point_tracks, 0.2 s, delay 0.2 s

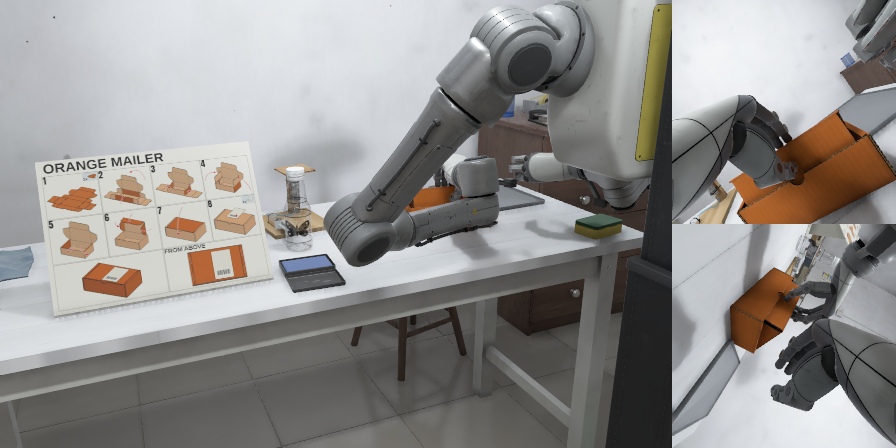R 468 -129 1476, -3 -12 99, -100 5 -3, 23, tips 15 31 134, 25 70 136, 6 70 135, -11 71 132. L 281 -84 1483, -7 53 84, 14 84 -52, 28, tips 15 -29 134, 25 -73 135, 7 -73 135, -12 -71 131. Base. Camera 1263, -3 -95 -32
0: (546.0, 172.0, 1.357)
1: (536.2, 169.7, 1.477)
2: (518.6, 170.5, 1.476)
3: (0.015, 0.031, 0.134)
4: (0.025, 0.070, 0.136)
5: (0.006, 0.070, 0.135)
6: (-0.011, 0.071, 0.132)
10: (461.9, 158.3, 1.381)
11: (452.4, 196.8, 1.470)
12: (447.6, 180.9, 1.495)
13: (0.015, -0.029, 0.134)
14: (0.025, -0.073, 0.135)
15: (0.007, -0.073, 0.135)
16: (-0.012, -0.071, 0.131)
base: (0.000, 0.000, 0.000)

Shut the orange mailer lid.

0: (546.0, 172.0, 1.358)
1: (536.3, 169.7, 1.477)
2: (518.6, 170.6, 1.476)
3: (0.015, 0.030, 0.134)
5: (0.007, 0.070, 0.135)
10: (459.5, 146.7, 1.405)
11: (454.3, 193.2, 1.467)
12: (449.2, 183.7, 1.497)
13: (0.015, -0.035, 0.132)
14: (0.024, -0.071, 0.135)
15: (0.007, -0.071, 0.134)
16: (-0.011, -0.071, 0.131)
